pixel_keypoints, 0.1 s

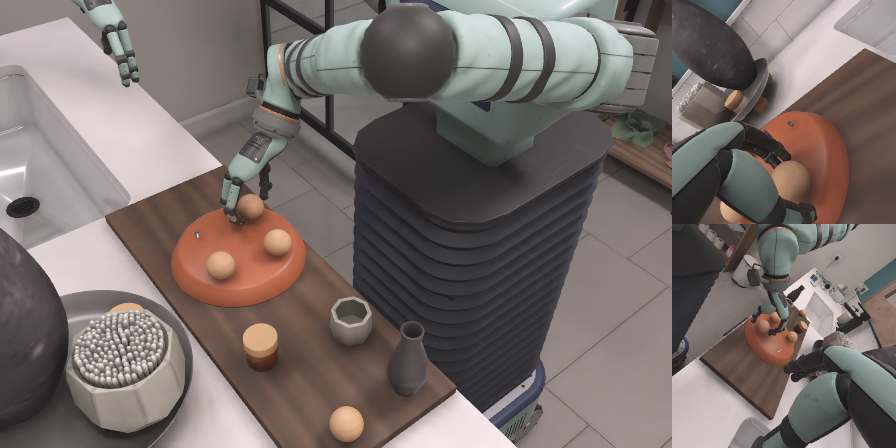R -321 -239 995, -1 74 68, 55 57 -61, 81, tips 13 -10 103, 18 89 104, 3 90 105. L -124 -28 966, -1 73 68, 59 -55 59, 47, tips 13 -10 104, 18 -69 105, 4 -69 105. Base. Camera 696, 0 -74 -68

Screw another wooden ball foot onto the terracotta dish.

R265144499t500500500 L407367500423451501405490497t500495500i500503500m500502500 B500500500
